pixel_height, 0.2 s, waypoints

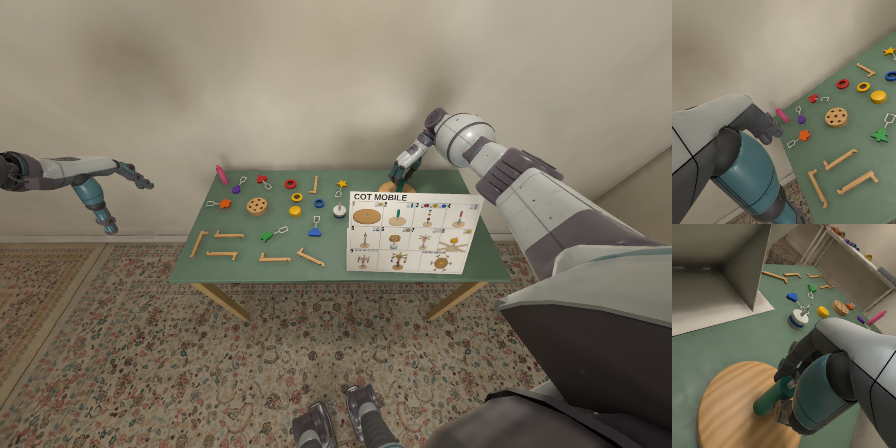R 287 677 725, -1 100 0, -91 -1 -41, 18, tips 21 41 153, 33 82 155, 9 76 153. L -512 417 363, -1 100 0, -5 0 -100, 119, tips 22 14 152, 30 -130 154, 6 -130 154. Base. Head -20 54. Camera 776, 0 81 59, 100 0 0

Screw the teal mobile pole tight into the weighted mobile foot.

R402179099500555498484t502509498i500493498m500498500 L128203357 B500500500
